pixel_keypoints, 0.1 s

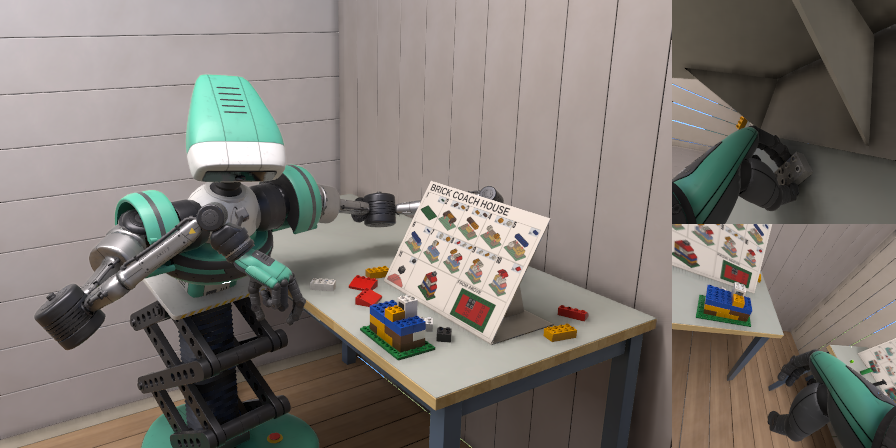R -114 172 1204, 2 96 30, 98 4 -20, 44, tips 15 17 124, 24 77 125, 6 77 125, -10 40 66, -22 39 60. L 429 146 1692, 21 95 24, 22 -29 93, 29, tips 14 -23 125, 24 -67 126, 6 -67 126, -10 -40 66, -21 -39 60. Base. Camera 1426, -1 -96 -30

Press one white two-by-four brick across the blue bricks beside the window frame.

R436545500422632501458635500t500500500i500500500r500500499l500499500 L652517500659577496659584505t503478493i499512496m499511495r500500498l500500498
